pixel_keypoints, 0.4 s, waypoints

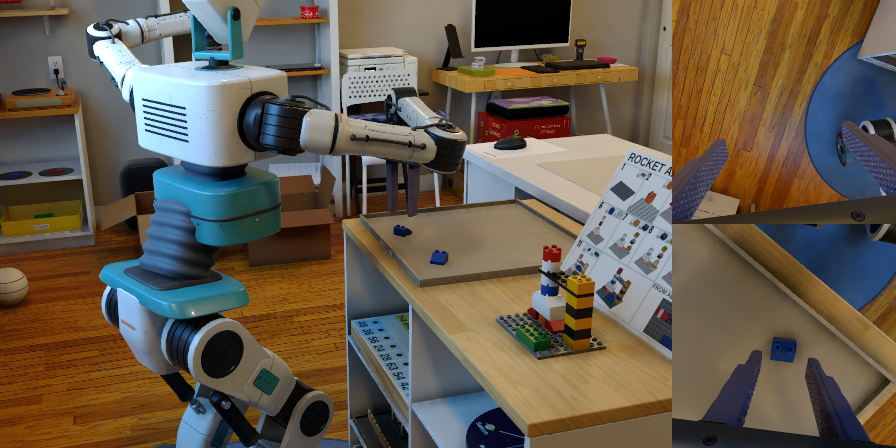R 159 -37 1901, 2 95 32, -70 -21 68, 50. L -340 -315 2246, 3 95 32, 67 22 -71, 128. Base. Camera 640, -3 -95 -32

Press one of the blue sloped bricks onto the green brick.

R565430507576507506554497506 L376268500 B500500500
